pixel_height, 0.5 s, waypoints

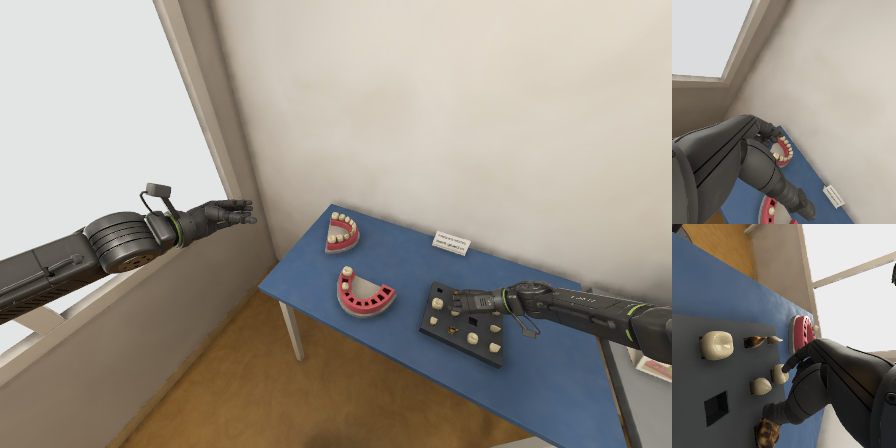R 377 665 360, -1 88 47, -100 0 -3, 30, tips 13 10 105, 13 69 105, 5 37 62, -8 34 56, -18 32 50. L -180 309 380, 91 26 32, 39 -29 -87, 81, tips 13 10 103, 18 -89 104, 3 -89 105, -11 -90 102, -24 -88 86. Base. Camera 739, 0 67 74, 100 0 0

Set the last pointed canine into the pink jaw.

R457309057500500500493t500505500i500495500m500500500r500500499l500500500 L248211430 B500500500
